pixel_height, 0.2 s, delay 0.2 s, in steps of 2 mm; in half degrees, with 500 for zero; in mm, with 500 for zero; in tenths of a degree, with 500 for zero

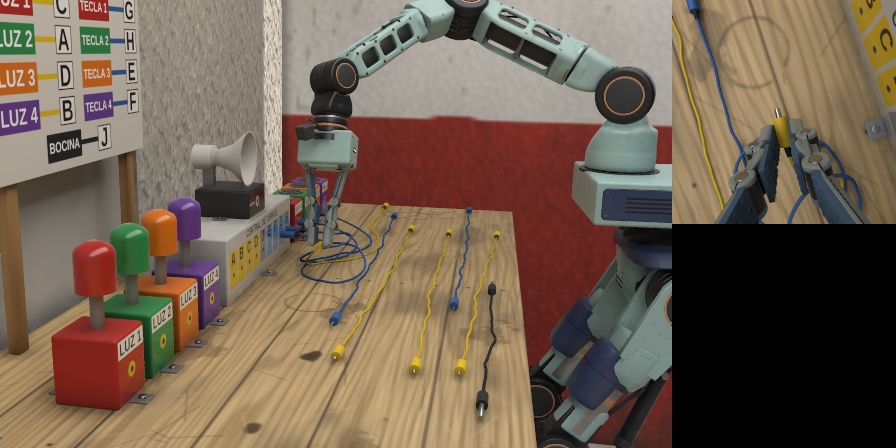R -22 320 1338, -7 95 -30, -97 1 26, 12. Base. Camera 1205, 0 22 98, 100 -1 0

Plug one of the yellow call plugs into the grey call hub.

R315232444502537499488 B500500500
